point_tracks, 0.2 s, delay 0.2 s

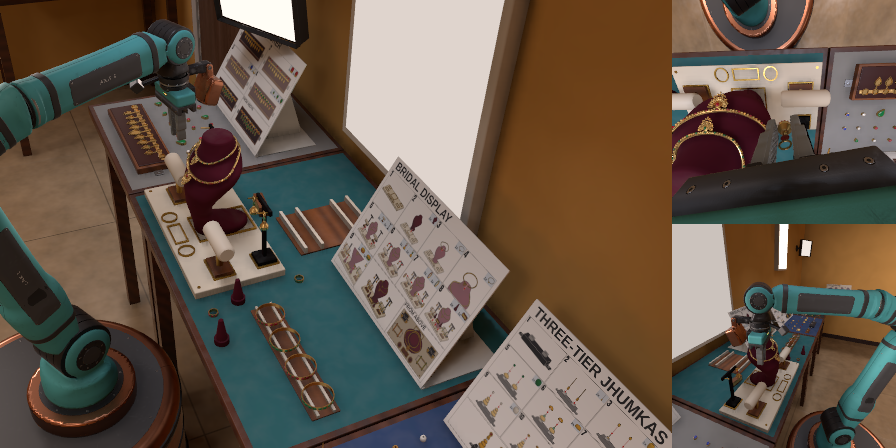R -372 -217 1725, -5 80 60, -61 -50 61, 19. Camera 1125, 6 -80 -60
0: (173.3, 84.6, 1.654)
1: (181.4, 134.6, 1.713)
2: (173.5, 127.7, 1.737)

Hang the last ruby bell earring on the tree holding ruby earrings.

0: (188.6, 90.3, 1.767)
1: (193.1, 135.3, 1.833)
2: (190.5, 131.6, 1.846)
